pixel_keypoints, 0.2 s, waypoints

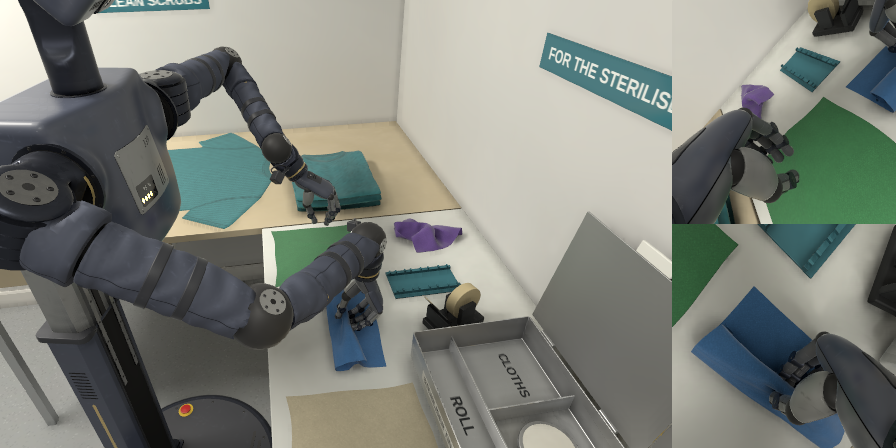R 20 209 1012, -62 72 32, 76 43 49, 7, tips 15 34 124, 21 55 126, 4 56 125, -13 58 121, -27 51 110. L -40 -12 1179, 1 83 56, -100 -4 8, 17, tips 15 -31 124, 21 -62 125, 4 -63 125, -13 -63 121, -27 -65 109. Base. Camera 1611, -1 -83 -56

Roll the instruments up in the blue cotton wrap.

R540582500502634501509638498t501512496i500491497m500495498r500500500l500500500 L482432500478492500489492500t500499500i500500500m500501500r500500500l500501500 B500500500
